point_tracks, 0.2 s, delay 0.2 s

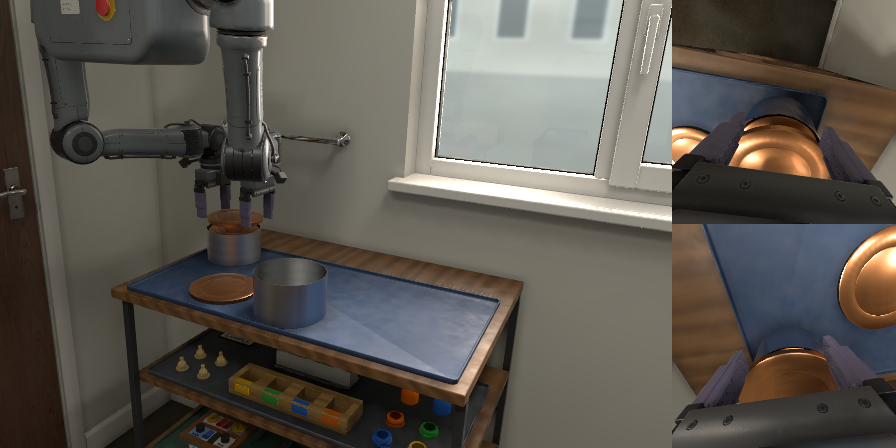R -218 -16 1525, -5 95 30, -47 24 -85, 94. L -353 -43 1591, -2 96 28, 46 -25 85, 94. Base. Camera 576, 3 -96 -29
0: (256.8, 175.0, 1.490)
1: (268.3, 212.8, 1.574)
2: (244.0, 222.3, 1.477)
10: (211.0, 167.4, 1.557)
11: (225.4, 204.0, 1.640)
12: (199.8, 212.8, 1.542)
base: (0.000, 0.000, 0.000)

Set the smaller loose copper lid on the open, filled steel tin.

0: (255.4, 174.5, 1.489)
1: (266.2, 212.0, 1.575)
2: (242.0, 221.6, 1.478)
10: (212.3, 167.3, 1.554)
11: (227.3, 204.1, 1.636)
12: (201.8, 212.9, 1.539)
base: (0.000, -0.001, 0.000)
